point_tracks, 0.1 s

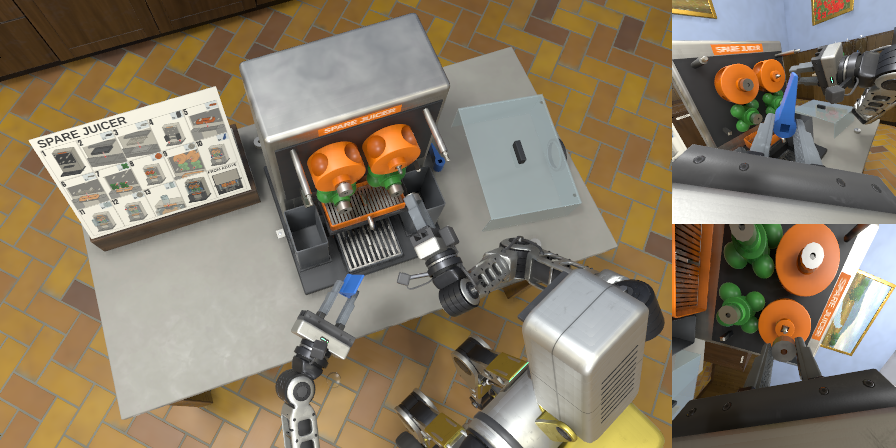R 159 -43 1121, -37 -88 31, -49 -10 -86, 31. L 19 133 1097, 46 -84 29, 82 53 22, 26. Base. Camera 1430, 0 -33 -95
0: (438.5, 254.9, 1.084)
1: (417.9, 203.5, 1.143)
2: (408.6, 200.2, 1.099)
10: (316.3, 344.6, 1.062)
11: (354.3, 295.7, 1.102)
12: (335.1, 284.0, 1.092)
base: (0.000, 0.000, 0.000)

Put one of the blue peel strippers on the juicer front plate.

0: (431.9, 248.1, 1.087)
1: (414.6, 195.3, 1.140)
2: (404.3, 193.6, 1.108)
10: (316.4, 344.6, 1.062)
11: (349.2, 292.6, 1.099)
12: (340.4, 287.2, 1.095)
